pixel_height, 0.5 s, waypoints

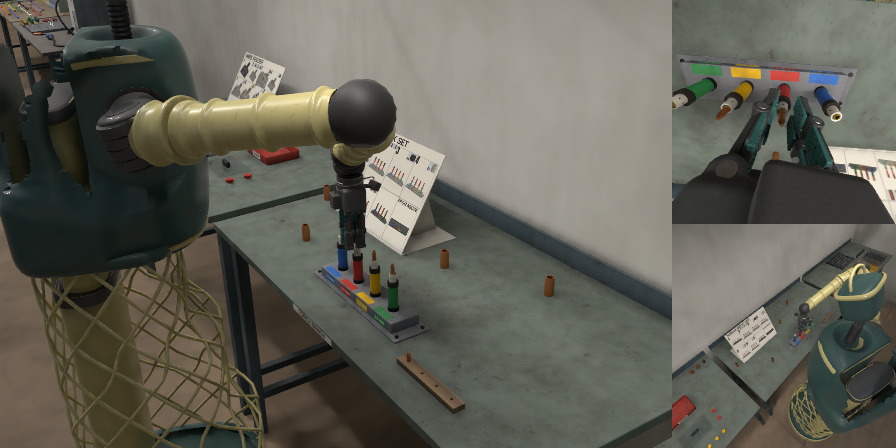R 0 800 1598, 0 100 0, -29 0 96, 22. Base. Camera 957, -2 43 90, 100 5 0

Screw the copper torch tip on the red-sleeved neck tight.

R355240157499389501500 B500500500
